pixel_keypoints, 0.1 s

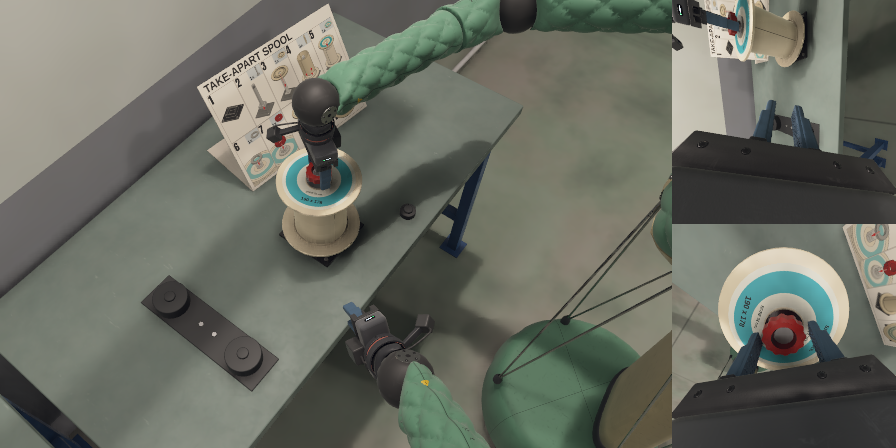R -36 -113 1282, 1 53 85, -36 -79 50, 65. L 30 167 1089, -36 -32 87, 25 87 43, 24. Camera 1258, -1 -54 -84

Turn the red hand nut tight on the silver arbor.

R480364500497435505468404495 L544686500
